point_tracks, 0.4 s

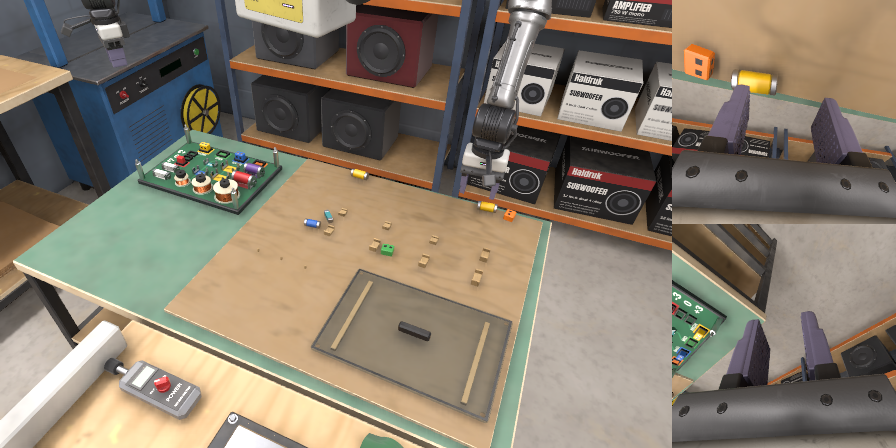R -617 -465 1323, 1 76 65, -52 -56 65, 32. L 340 -86 1116, 1 75 66, -93 -23 28, 58. Base. Camera 744, 0 -75 -66
0: (102.6, 13.9, 1.244)
1: (118.6, 61.4, 1.306)
2: (114.7, 55.4, 1.340)
10: (487.9, 143.7, 1.036)
11: (461.1, 183.7, 1.126)
12: (494.3, 190.5, 1.105)
base: (0.000, 0.000, 0.000)

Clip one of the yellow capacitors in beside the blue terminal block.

0: (102.6, 13.9, 1.245)
1: (118.6, 61.4, 1.306)
2: (114.7, 55.4, 1.340)
10: (501.0, 148.9, 1.050)
11: (473.5, 188.4, 1.139)
12: (506.7, 195.0, 1.118)
